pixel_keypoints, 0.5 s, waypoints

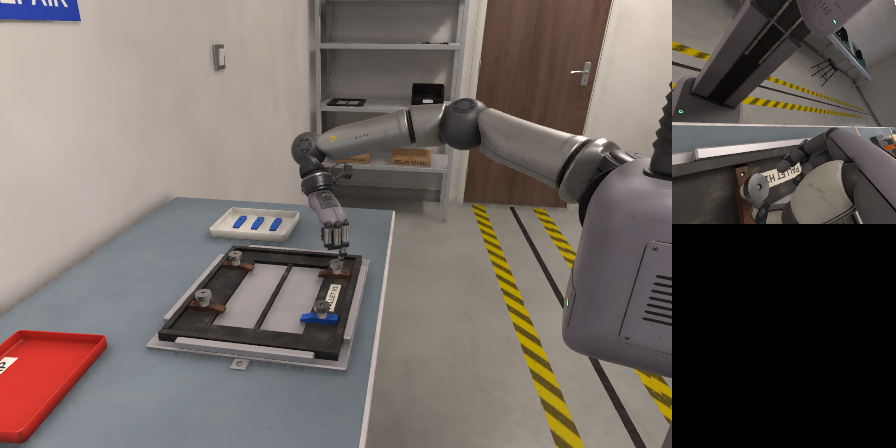R -1 51 873, 0 92 40, 41 36 -84, 22, tips 13 15 105, 13 63 105, 5 37 62, -9 34 55. Base. Camera 458, 0 -92 -40

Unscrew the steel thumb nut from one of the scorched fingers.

R499454503500533507498549497t500500500i500500500m500500500r500500500
